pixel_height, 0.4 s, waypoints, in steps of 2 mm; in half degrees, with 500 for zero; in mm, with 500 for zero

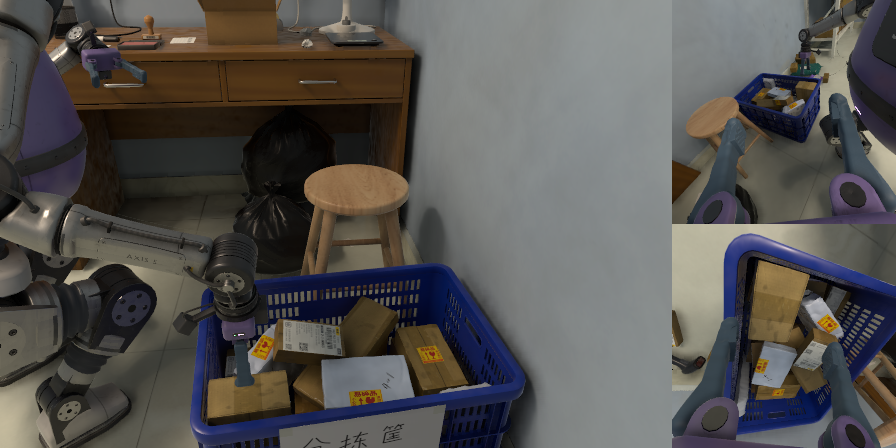R -153 585 611, -4 98 21, -17 -22 96, 100. L -526 263 1199, 66 28 -70, -72 -4 -69, 100. Camera 998, 0 49 87, 100 -1 0

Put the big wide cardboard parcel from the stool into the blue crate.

R242345211501500501500 L119077368
